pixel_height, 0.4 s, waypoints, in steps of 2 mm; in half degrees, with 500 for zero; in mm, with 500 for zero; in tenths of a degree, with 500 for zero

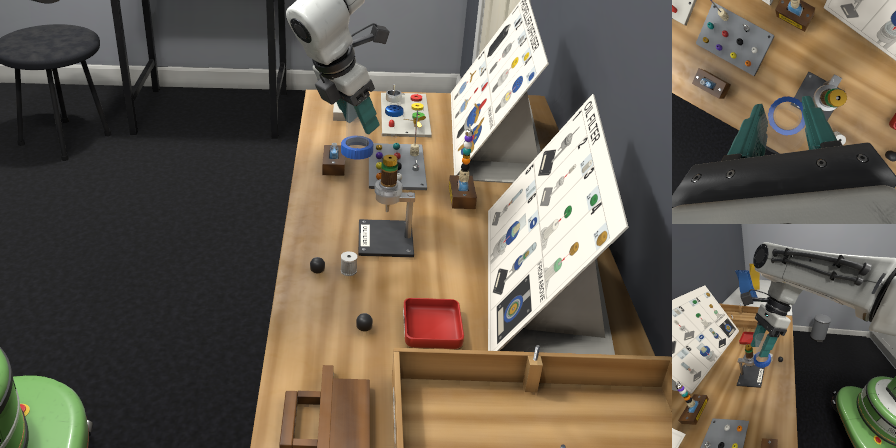R 52 633 1280, 34 90 25, 59 0 -80, 44. Base. Camera 1652, 1 56 83, 100 -1 0

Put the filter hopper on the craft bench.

R335159456500487500495 B500500500
